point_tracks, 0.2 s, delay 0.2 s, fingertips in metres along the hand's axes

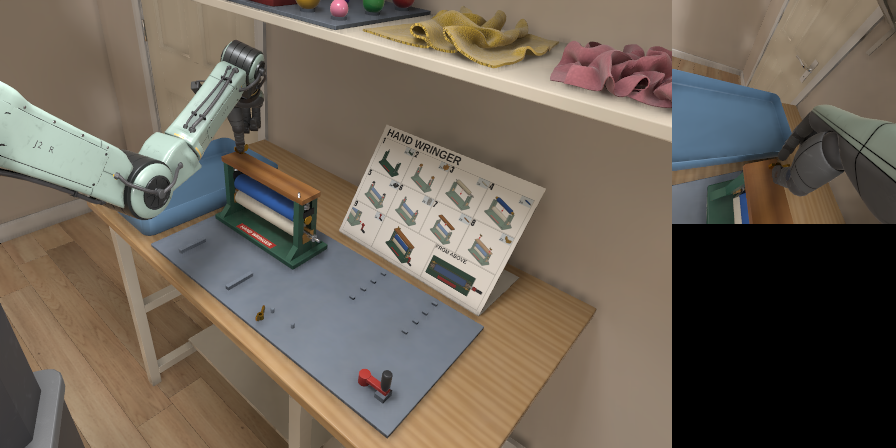R -237 -202 1164, -7 83 55, -12 -56 82, 1, tips 20 43 147, 22 73 149, 8 52 89, -13 48 79. Base. Camera 713, 6 -83 -56
0: (237.6, 94.7, 1.098)
1: (239.8, 143.8, 1.156)
2: (240.1, 140.3, 1.173)
3 thumb: (0.020, 0.043, 0.147)
4 index: (0.022, 0.073, 0.149)
5 middle: (0.008, 0.052, 0.089)
6 ring: (-0.013, 0.048, 0.079)
base: (0.000, 0.000, 0.000)

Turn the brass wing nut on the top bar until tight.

0: (237.8, 96.5, 1.100)
1: (240.0, 145.3, 1.158)
2: (240.4, 141.9, 1.175)
3 thumb: (0.023, 0.069, 0.137)
4 index: (0.026, 0.046, 0.138)
5 middle: (0.008, 0.052, 0.085)
6 ring: (-0.013, 0.049, 0.076)
